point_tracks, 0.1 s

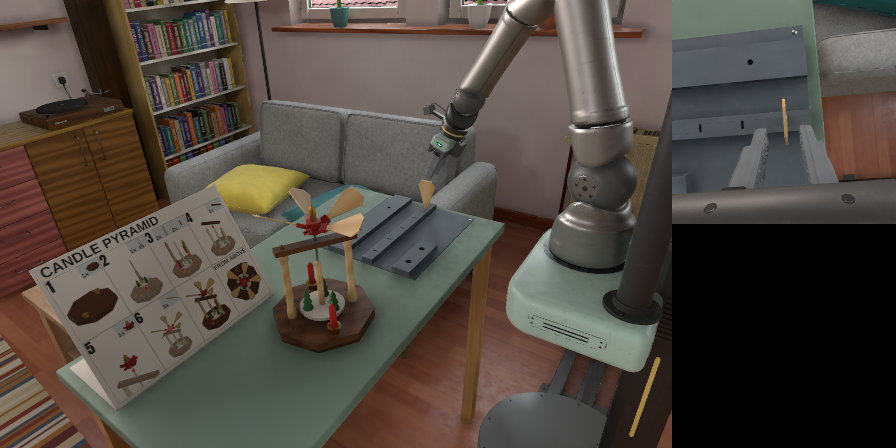R 266 -144 1283, -26 72 64, 61 -39 69, 28. Base. Camera 642, -7 -87 -48
0: (450.3, 133.3, 1.206)
1: (427.9, 173.1, 1.266)
2: (436.0, 167.6, 1.299)
base: (0.000, 0.000, 0.000)

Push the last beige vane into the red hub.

0: (450.2, 136.7, 1.210)
1: (427.8, 176.2, 1.271)
2: (435.9, 170.7, 1.304)
